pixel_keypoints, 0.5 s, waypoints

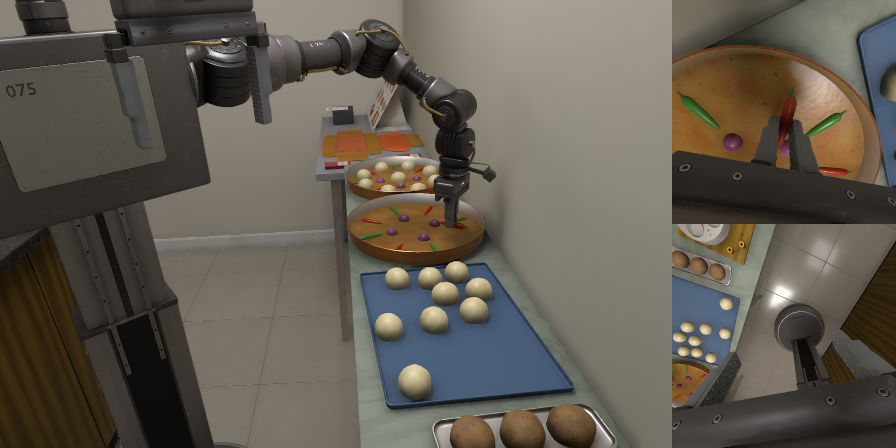R -125 -98 436, 6 90 43, -80 30 -51, 110. L 294 -7 1161, 6 90 43, -57 38 -73, 14. Base. Camera 578, -6 -90 -43

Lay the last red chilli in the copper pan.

R345141502431329502302367502 L623449531619514533622508528 B500500500
